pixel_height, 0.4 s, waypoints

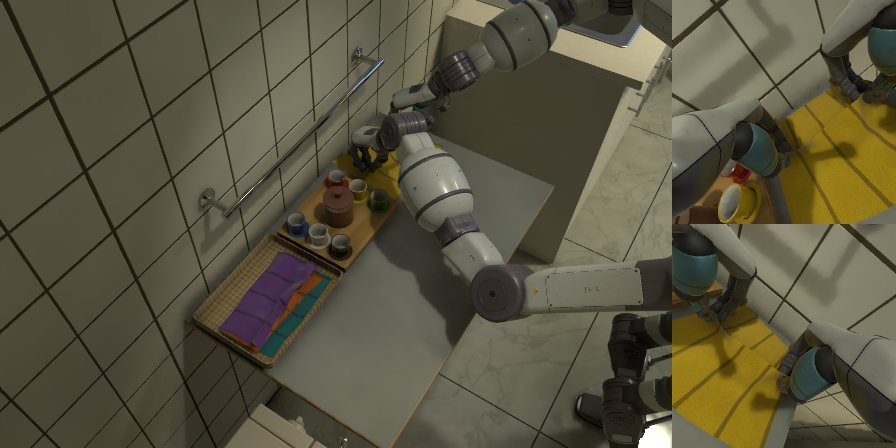R 169 1245 1341, 0 100 1, -91 0 41, 0, tips 22 51 151, 29 70 154, 6 70 153. L 61 1246 1203, -1 100 1, 72 2 -70, 0, tips 22 -51 151, 30 -70 153, 6 -72 154. Base. Camera 1278, -2 78 63, 100 2 0

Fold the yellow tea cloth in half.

R407123055500500500500t500502500i500496498m500498499 L369159054500500500501t500498499i500503499m500500500 B500500500
